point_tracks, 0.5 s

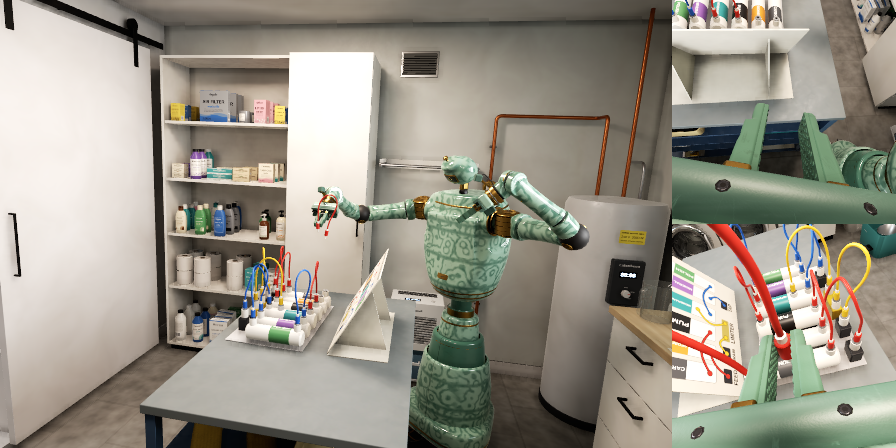R -73 -2 1805, -28 63 -73, -95 -10 28, 13. L 444 -18 1520, -72 58 38, 43 -7 90, 29. Base. Camera 642, 4 -98 -17
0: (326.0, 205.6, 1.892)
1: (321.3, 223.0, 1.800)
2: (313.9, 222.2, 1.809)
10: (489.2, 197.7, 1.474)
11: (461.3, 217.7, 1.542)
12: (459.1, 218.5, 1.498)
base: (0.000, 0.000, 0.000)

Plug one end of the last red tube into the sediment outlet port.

0: (325.9, 205.7, 1.892)
1: (319.7, 222.9, 1.802)
2: (315.2, 222.4, 1.808)
10: (488.9, 197.7, 1.474)
11: (461.0, 217.6, 1.542)
12: (458.8, 218.5, 1.498)
base: (0.001, -0.021, 0.066)
